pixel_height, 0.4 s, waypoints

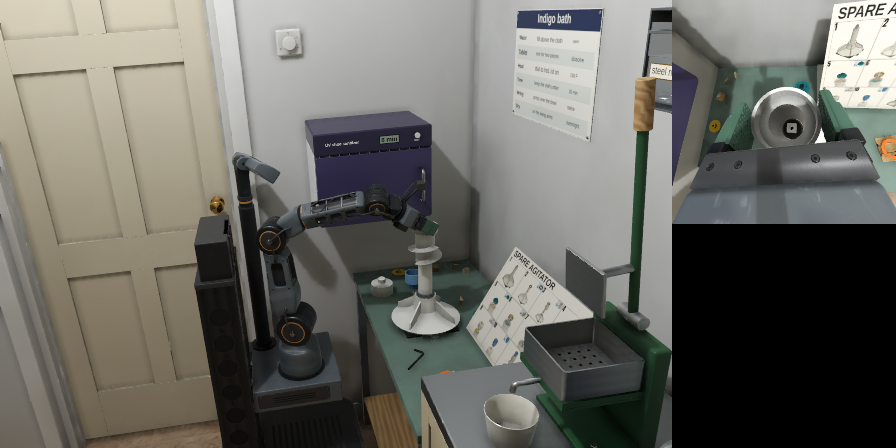R 234 623 1570, 79 55 26, 31 0 -95, 77. Base. Camera 963, -2 36 93, 100 6 0

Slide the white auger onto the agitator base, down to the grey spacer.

R425238291500500500489
